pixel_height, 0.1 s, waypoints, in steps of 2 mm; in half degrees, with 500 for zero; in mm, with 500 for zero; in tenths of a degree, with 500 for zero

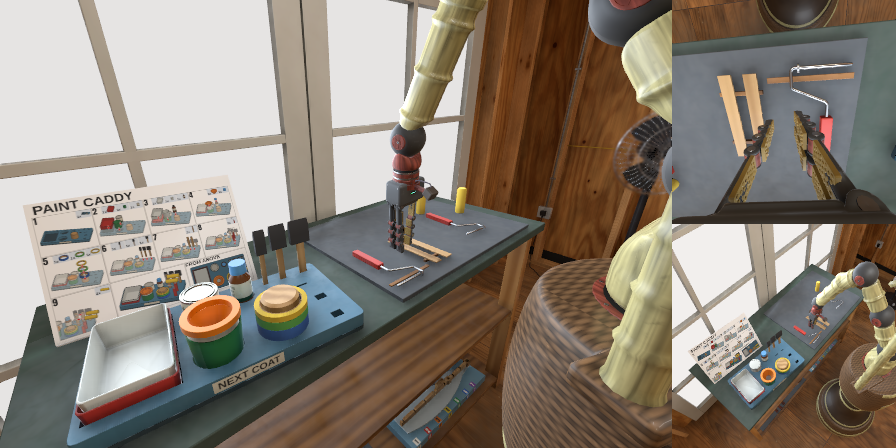R 170 362 752, 2 99 11, -81 8 -59, 33. Base. Camera 1278, -2 38 93, 100 4 0

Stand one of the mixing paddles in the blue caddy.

R407237454482499494500 B500500500
